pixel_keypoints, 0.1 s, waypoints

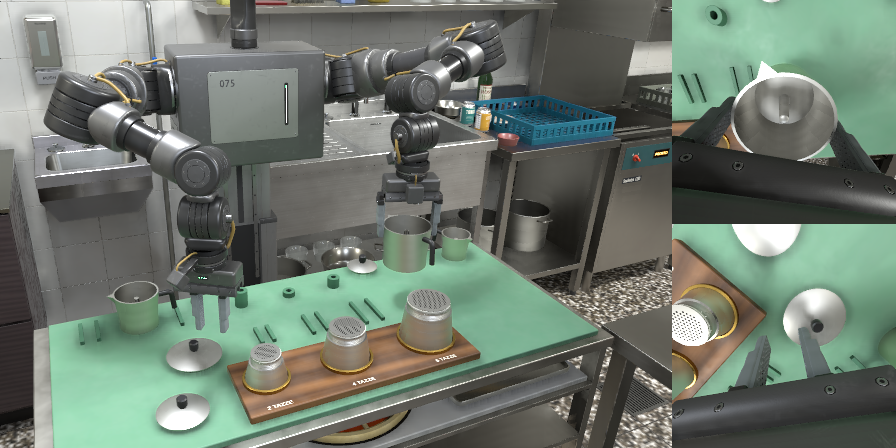R -223 178 1082, -2 91 41, -99 -9 14, 34. L 150 12 1269, -3 91 42, 99 -3 13, 103. Base. Camera 727, 3 -91 -41

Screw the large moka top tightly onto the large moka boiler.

R351563531370650532342648527 L590434432607511448561526420 B500500500
